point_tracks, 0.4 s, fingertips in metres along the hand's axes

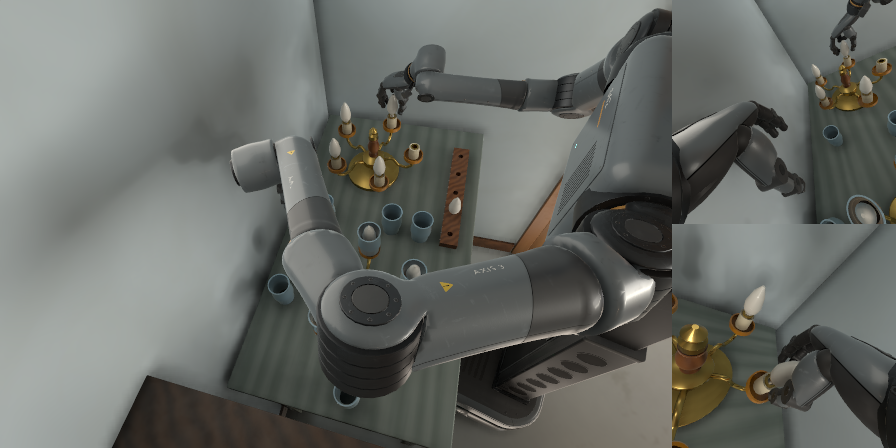R 175 -364 1179, 10 50 86, -71 -57 41, 43, tips 16 17 124, 26 77 125, 6 77 125, -13 40 65. L -113 -84 826, 9 51 86, 19 84 -51, 76, tips 16 0 124, 28 -93 125, 6 -93 125, -13 -40 67. Base. Camera 1018, -8 -51 -86
0: (392.8, 72.8, 1.076)
1: (399.7, 109.8, 1.166)
2: (383.9, 100.9, 1.192)
3 thumb: (0.016, 0.017, 0.124)
4 index: (0.026, 0.077, 0.125)
5 middle: (0.006, 0.077, 0.125)
6 ring: (-0.013, 0.040, 0.065)
10: (270.0, 146.7, 0.723)
11: (285.7, 202.3, 0.801)
12: (280.3, 167.5, 0.851)
13 thumb: (0.016, 0.000, 0.124)
14 index: (0.028, -0.093, 0.125)
15 middle: (0.006, -0.093, 0.125)
16 ring: (-0.013, -0.040, 0.067)
base: (0.000, 0.000, 0.000)

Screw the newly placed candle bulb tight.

0: (393.0, 72.0, 1.076)
1: (401.7, 104.7, 1.175)
2: (381.1, 104.7, 1.183)
3 thumb: (0.016, 0.018, 0.124)
4 index: (0.026, 0.076, 0.125)
6 ring: (-0.013, 0.040, 0.067)
10: (269.9, 146.5, 0.723)
11: (285.6, 202.0, 0.802)
12: (280.2, 167.3, 0.851)
14 index: (0.028, -0.092, 0.125)
16 ring: (-0.013, -0.040, 0.066)
base: (0.000, 0.000, -0.001)
